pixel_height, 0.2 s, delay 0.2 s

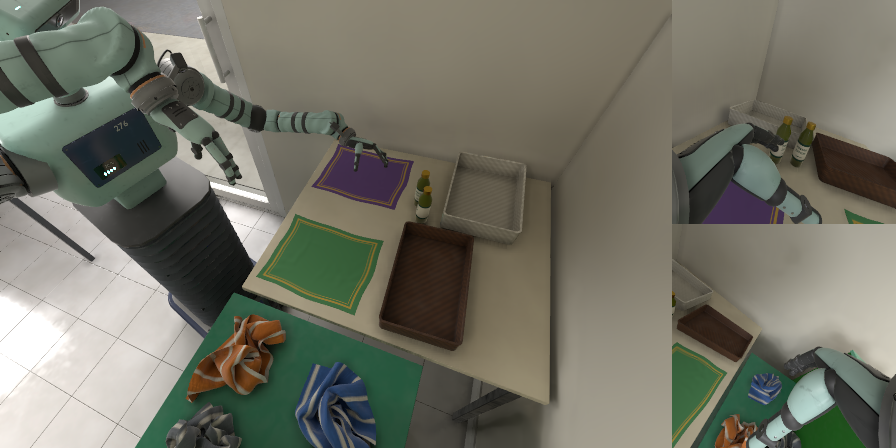R -229 349 406, 0 100 0, 80 0 -60, 81, tips 13 -10 103, 18 89 104, 3 90 105. L 66 693 763, 15 45 -88, -99 0 -17, 81, tips 13 10 103, 18 -89 104, 3 -90 105. Base. Camera 838, -5 79 61, 100 7 0

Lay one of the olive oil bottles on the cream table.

R220163487500500501500 L371166140500500501500 B537566506
